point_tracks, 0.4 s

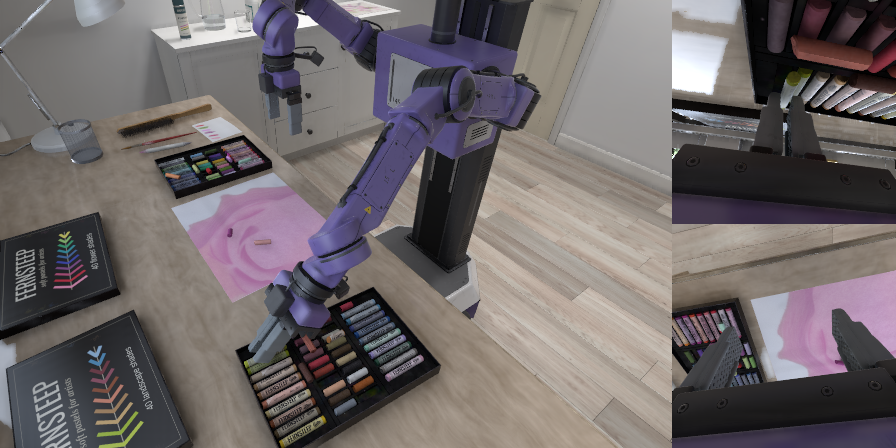R -122 -243 932, 0 77 64, 57 52 -63, 94. L -115 196 615, -58 79 21, 51 55 -66, 10. Camera 581, 0 -77 -64
0: (278.7, 67.7, 0.856)
1: (272.0, 111.4, 0.968)
2: (295.6, 128.7, 0.896)
10: (304.6, 290.9, 0.590)
11: (265.1, 356.4, 0.605)
12: (257.6, 341.7, 0.625)

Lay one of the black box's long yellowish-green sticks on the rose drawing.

0: (278.8, 67.6, 0.856)
1: (272.1, 111.3, 0.968)
2: (295.6, 128.6, 0.896)
10: (301.8, 257.1, 0.596)
11: (261.8, 321.7, 0.613)
12: (255.3, 308.5, 0.633)
